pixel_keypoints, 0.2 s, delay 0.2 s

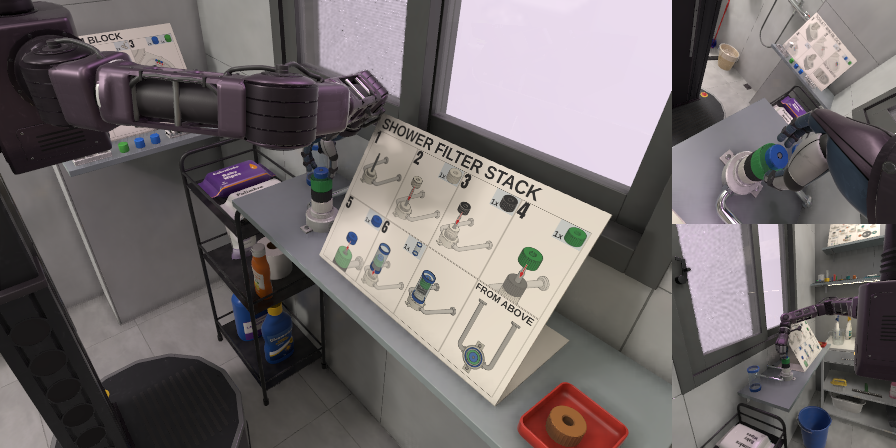R -30 -111 938, 0 81 58, -74 -39 55, 40, tips 13 13 104, 20 66 106, 5 66 105, -8 34 56, -18 33 50. Base. Camera 587, -1 -81 -58

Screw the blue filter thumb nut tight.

R483335500492424504477412496t500507500i500489500m500492500l500500500 B500500500
